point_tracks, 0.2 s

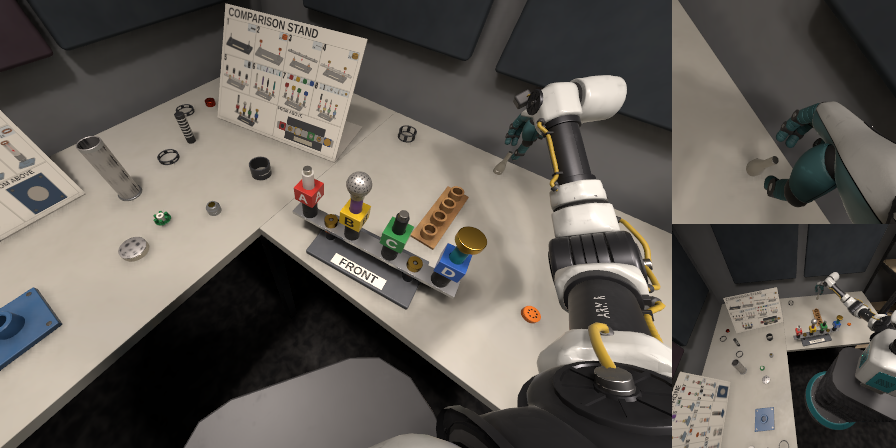R 459 -196 721, -3 58 82, 21 -79 57, 44, tips 15 17 124, 24 76 125, 7 76 125, -10 40 66, -22 39 60. Base. Head -18 48. Camera 542, 3 -58 -81
0: (542.6, 103.7, 0.623)
1: (515.0, 154.9, 0.703)
2: (511.2, 139.1, 0.739)
3: (0.015, 0.017, 0.124)
4: (0.024, 0.076, 0.125)
5: (0.007, 0.076, 0.125)
6: (-0.010, 0.040, 0.066)
7: (-0.022, 0.039, 0.060)
base: (0.000, 0.000, 0.000)
head: (-0.315, 0.839)

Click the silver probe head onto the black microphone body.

0: (536.0, 113.0, 0.642)
1: (509.8, 161.8, 0.722)
2: (506.4, 146.0, 0.759)
6: (-0.010, 0.040, 0.067)
7: (-0.021, 0.039, 0.060)
